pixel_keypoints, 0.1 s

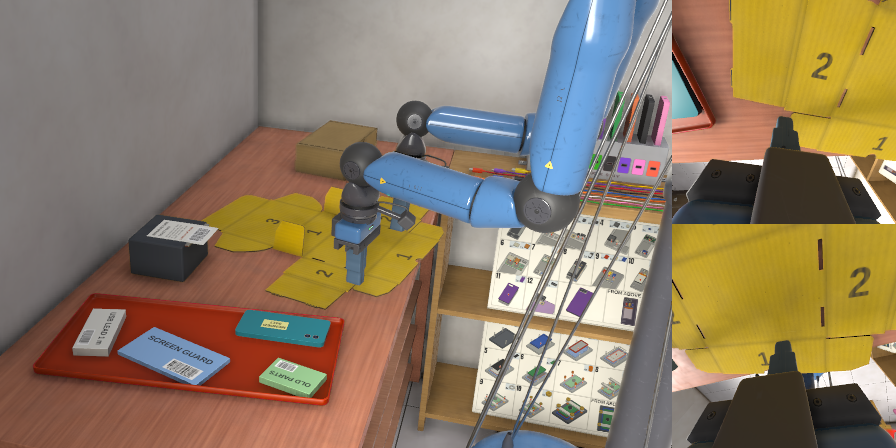R 131 1 1610, -13 95 28, 44 -20 87, 0. L 36 96 1411, -4 89 45, 46 -38 80, 0. Base. Camera 725, 4 -90 -43

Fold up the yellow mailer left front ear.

R577432490566516488570513492 L529498497528582498522591494 B500500500
